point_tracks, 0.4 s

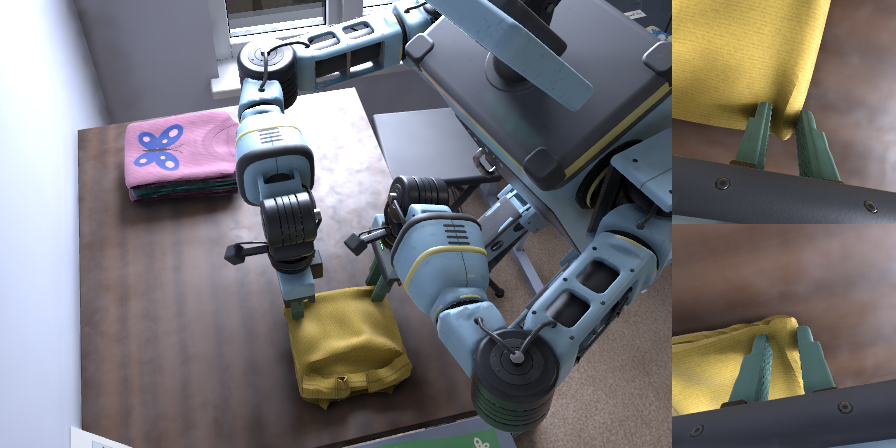R -66 130 1155, 0 65 76, -24 -73 64, 24. L 66 105 1179, -26 68 69, -23 -74 63, 23. Base. Camera 985, 0 -65 -76
0: (290.5, 257.5, 1.064)
1: (297.0, 313.9, 1.141)
2: (291.6, 292.4, 1.168)
10: (397.9, 238.8, 1.096)
11: (371.3, 276.2, 1.192)
12: (378.2, 296.8, 1.165)
base: (0.000, 0.000, 0.000)

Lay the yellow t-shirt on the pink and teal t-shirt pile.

0: (290.7, 260.0, 1.063)
1: (296.7, 314.4, 1.142)
2: (292.2, 296.3, 1.166)
10: (398.7, 240.6, 1.094)
11: (372.6, 279.6, 1.189)
12: (378.4, 296.8, 1.166)
